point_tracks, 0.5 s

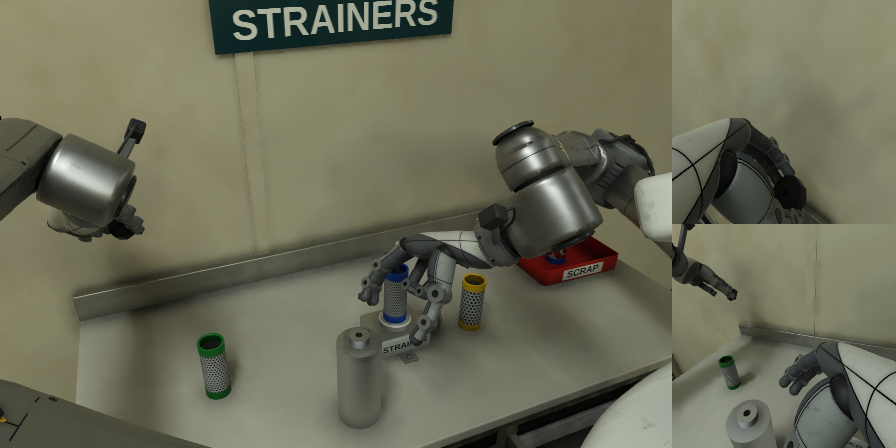R 72 113 683, -51 85 9, -51 -39 76, 78, tips 11 3 134, 26 98 135, 7 98 136, -11 43 71. L -311 0 769, 20 34 92, 96 11 -26, 32, tips 14 -25 134, 26 -73 135, 8 -73 135, -11 -47 60. Base. Camera 574, -2 -88 -47
0: (441.7, 231.2, 0.671)
1: (415.7, 332.3, 0.645)
2: (369.9, 292.1, 0.720)
3: (0.011, 0.003, 0.134)
4: (0.026, 0.098, 0.135)
5: (0.007, 0.098, 0.136)
6: (-0.011, 0.043, 0.071)
10: (63.3, 189.6, 0.659)
11: (134.7, 225.0, 0.763)
12: (103.9, 220.9, 0.776)
13: (0.014, -0.025, 0.134)
14: (0.026, -0.073, 0.135)
15: (0.008, -0.073, 0.135)
16: (-0.011, -0.047, 0.060)
base: (0.000, 0.000, 0.000)

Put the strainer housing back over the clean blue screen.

0: (412.7, 271.8, 0.677)
1: (384.1, 371.7, 0.655)
2: (345.3, 331.1, 0.723)
3: (0.011, 0.008, 0.134)
4: (0.026, 0.094, 0.135)
5: (0.007, 0.094, 0.135)
6: (-0.011, 0.043, 0.070)
10: (63.2, 189.6, 0.659)
11: (130.1, 224.4, 0.765)
12: (108.3, 221.5, 0.774)
13: (0.013, -0.049, 0.127)
14: (0.024, -0.061, 0.131)
15: (0.007, -0.062, 0.131)
